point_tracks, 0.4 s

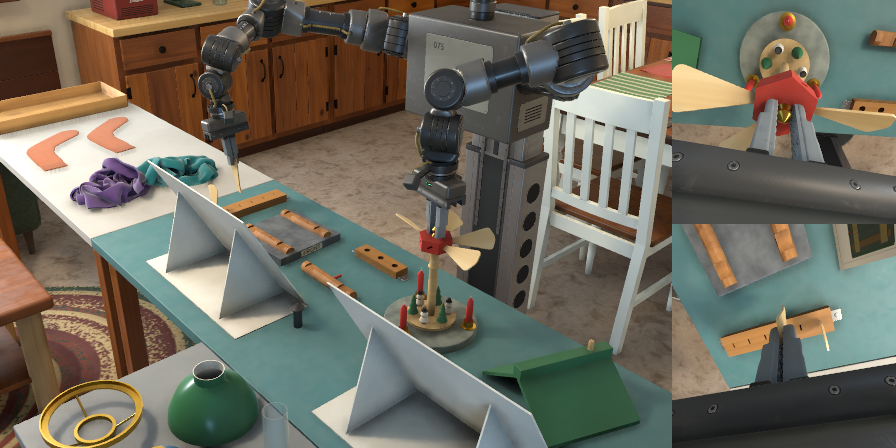R -274 -170 1903, 16 91 38, -82 34 -46, 2. L 202 12 1443, 1 89 46, -51 -39 77, 15. Base. Camera 912, -1 -89 -46
0: (222.1, 115.3, 1.857)
1: (235.6, 157.8, 1.908)
2: (228.3, 160.2, 1.898)
10: (438.6, 174.1, 1.388)
11: (429.9, 225.4, 1.456)
12: (440.6, 232.4, 1.429)
base: (0.000, 0.000, 0.000)

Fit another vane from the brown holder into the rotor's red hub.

0: (238.6, 109.4, 1.795)
1: (261.0, 151.9, 1.827)
2: (254.0, 155.1, 1.821)
10: (438.4, 174.2, 1.388)
11: (433.1, 226.8, 1.451)
12: (437.1, 231.2, 1.434)
